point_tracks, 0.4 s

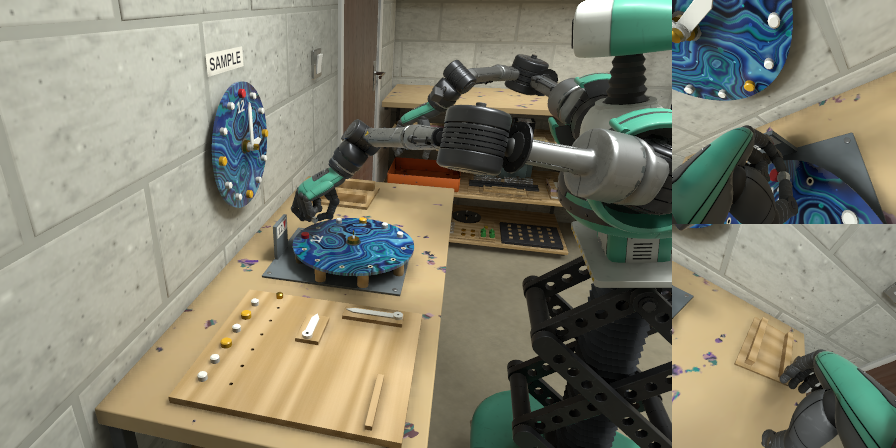R 197 -187 1295, 1 91 42, -87 -20 46, 60, tips 15 9 124, 21 84 126, 4 85 125, -12 85 121, -28 87 109. L -48 -2 1108, 0 91 42, 99 -5 11, 3, tips 18 -34 106, 19 -59 108, 6 -45 62, -10 -43 56, -22 -42 50. Base. Camera 528, 0 -91 -42
0: (413.2, 104.9, 1.245)
1: (425.3, 153.4, 1.277)
2: (396.5, 149.2, 1.313)
3: (0.015, 0.009, 0.124)
4: (0.021, 0.084, 0.126)
5: (0.004, 0.085, 0.125)
6: (-0.012, 0.085, 0.121)
7: (-0.028, 0.087, 0.109)
10: (312.6, 170.9, 1.058)
11: (318.7, 221.9, 1.109)
12: (308.6, 222.4, 1.107)
13: (0.018, -0.034, 0.106)
14: (0.019, -0.059, 0.108)
15: (0.006, -0.045, 0.062)
16: (-0.010, -0.043, 0.056)
17: (-0.022, -0.042, 0.050)
base: (0.000, 0.000, 0.000)

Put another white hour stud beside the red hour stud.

0: (413.2, 104.9, 1.245)
1: (425.3, 153.3, 1.277)
2: (396.5, 149.2, 1.313)
6: (-0.013, 0.085, 0.122)
7: (-0.027, 0.087, 0.109)
10: (315.4, 172.9, 1.082)
11: (320.6, 222.9, 1.133)
12: (311.8, 223.3, 1.131)
13: (0.018, -0.039, 0.104)
14: (0.019, -0.054, 0.106)
17: (-0.021, -0.042, 0.051)
